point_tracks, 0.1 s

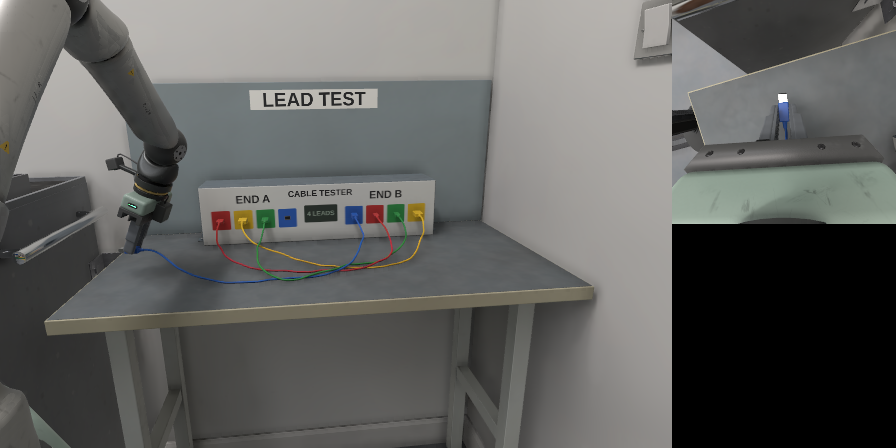R -415 44 867, -41 87 28, 8 -27 96, 14. Camera 334, -2 -96 -27
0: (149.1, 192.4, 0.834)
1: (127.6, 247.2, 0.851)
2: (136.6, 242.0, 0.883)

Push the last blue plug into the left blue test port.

0: (165.6, 187.0, 0.837)
1: (147.2, 239.4, 0.869)
2: (153.6, 236.5, 0.888)
